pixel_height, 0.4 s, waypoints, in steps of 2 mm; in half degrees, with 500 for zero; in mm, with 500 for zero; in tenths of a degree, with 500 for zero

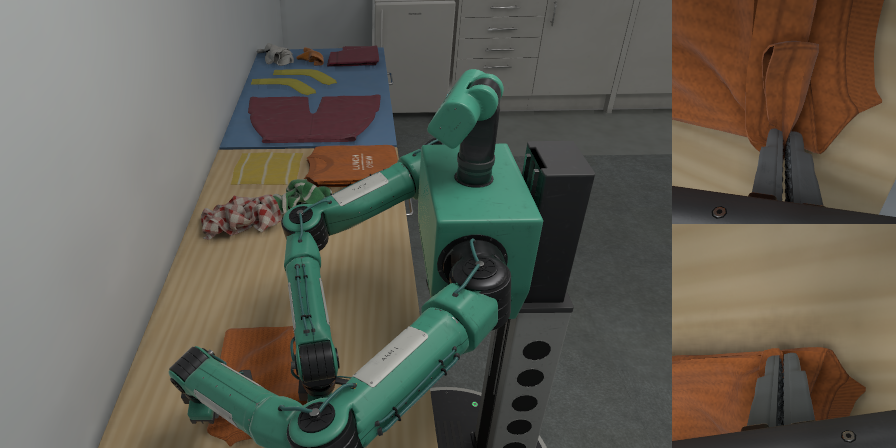R -58 1072 839, 2 98 20, -3 20 -98, 2. L -301 1073 845, 0 96 29, -2 29 -96, 4. Base. Camera 1896, -2 57 82, 100 3 0

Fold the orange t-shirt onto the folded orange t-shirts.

R322411411500500500498 L213411410500500500497 B500500500
